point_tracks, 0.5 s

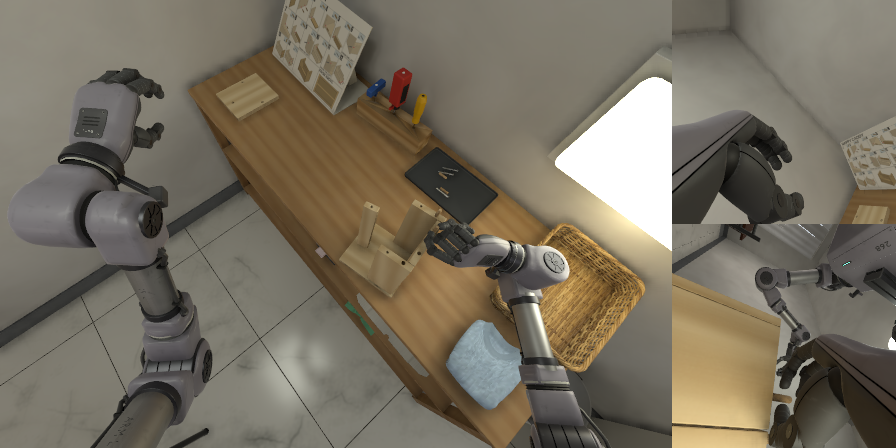R 202 5 607, -64 -67 37, -73 37 -58, 8, tips 15 30 108, 22 63 110, 5 44 74, -11 40 66, -27 38 59. L -294 -183 475, -4 -40 92, -9 91 40, 36, tips 15 -21 124, 23 -73 125, 5 -72 125, -13 -73 122, -33 -73 109. Base. Head 0 66. Camera 1609, 0 -41 -91
0: (480.6, 267.5, 0.562)
1: (436.4, 222.7, 0.615)
2: (429.1, 227.8, 0.598)
3: (0.015, 0.030, 0.108)
4: (0.022, 0.063, 0.110)
5: (0.005, 0.044, 0.074)
6: (-0.011, 0.040, 0.066)
7: (-0.027, 0.038, 0.059)
10: (103.6, 114.6, 0.365)
11: (156.4, 128.0, 0.486)
12: (151.1, 91.0, 0.464)
13: (0.015, -0.021, 0.124)
14: (0.023, -0.073, 0.125)
15: (0.005, -0.072, 0.125)
16: (-0.013, -0.073, 0.122)
17: (-0.033, -0.073, 0.109)
base: (0.000, 0.000, 0.000)
head: (0.000, 1.150)

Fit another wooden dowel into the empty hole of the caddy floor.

0: (499.8, 275.4, 0.528)
1: (451.3, 227.2, 0.581)
2: (444.1, 232.8, 0.565)
4: (0.023, 0.063, 0.110)
10: (103.5, 114.5, 0.365)
11: (156.4, 128.0, 0.486)
12: (151.0, 90.9, 0.464)
13: (0.015, -0.021, 0.125)
14: (0.023, -0.072, 0.125)
15: (0.005, -0.073, 0.125)
17: (-0.034, -0.073, 0.109)
